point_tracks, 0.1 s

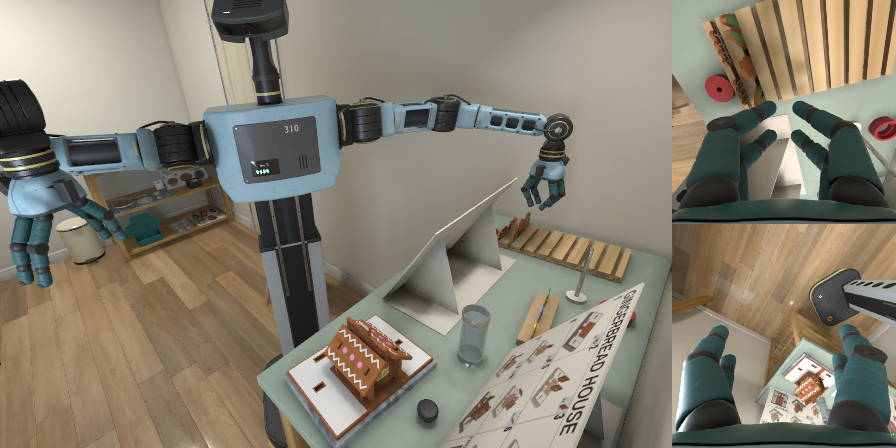R -414 46 519, 8 89 45, 27 -46 85, 112, tips 19 -66 131, 19 66 131, -19 66 131, -19 -66 131. L 615 -64 974, 7 89 44, 49 35 -79, 16, tips 19 16 131, 19 -16 131, -19 -16 131, -19 16 131. Base. Camera 606, -8 -89 -45
0: (39.7, 180.9, 0.464)
1: (33.1, 276.4, 0.463)
2: (111.6, 232.0, 0.574)
3: (0.019, -0.066, 0.131)
4: (0.019, 0.066, 0.131)
5: (-0.019, 0.066, 0.131)
6: (-0.019, -0.066, 0.131)
10: (548.3, 162.8, 0.921)
11: (545.4, 203.5, 0.960)
12: (533.6, 199.9, 0.988)
13: (0.019, 0.016, 0.131)
14: (0.019, -0.016, 0.131)
15: (-0.019, -0.016, 0.131)
16: (-0.019, 0.016, 0.131)
base: (0.000, 0.000, 0.000)

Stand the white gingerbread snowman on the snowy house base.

0: (39.3, 181.0, 0.464)
1: (32.8, 276.5, 0.462)
2: (111.4, 232.1, 0.574)
10: (533.6, 167.6, 0.983)
11: (532.1, 205.3, 1.024)
12: (520.2, 202.6, 1.049)
13: (0.019, 0.016, 0.132)
